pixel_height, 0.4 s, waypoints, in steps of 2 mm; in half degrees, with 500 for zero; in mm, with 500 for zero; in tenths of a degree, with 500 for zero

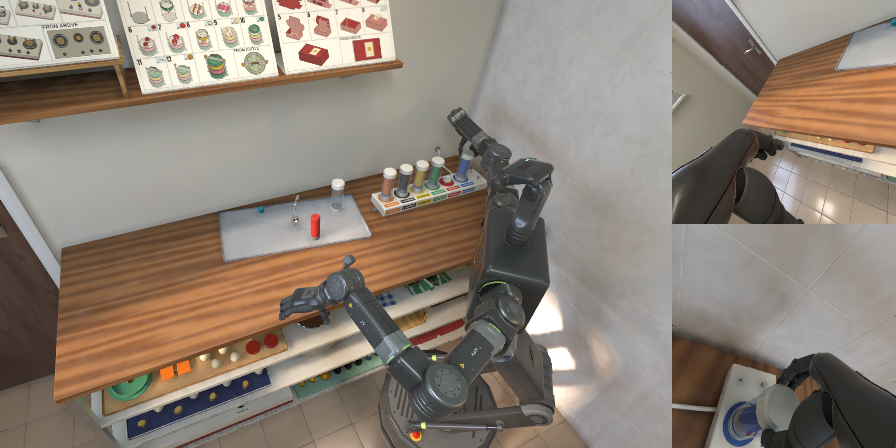R 680 1053 1679, 0 100 0, 100 0 6, 53, tips 17 11 124, 25 79 125, 6 80 125, -10 43 56, -22 42 50. L -39 954 665, 0 100 0, 95 0 -31, 96, tips 15 12 123, 21 -106 124, 4 -106 125, -13 -107 122, -28 -104 102. Base. Camera 2064, 3 68 74, 100 -4 0

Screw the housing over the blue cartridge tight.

R467152506500489500509t500496500i500506500m500505500r500499501l500499502 L306314555 B500500500
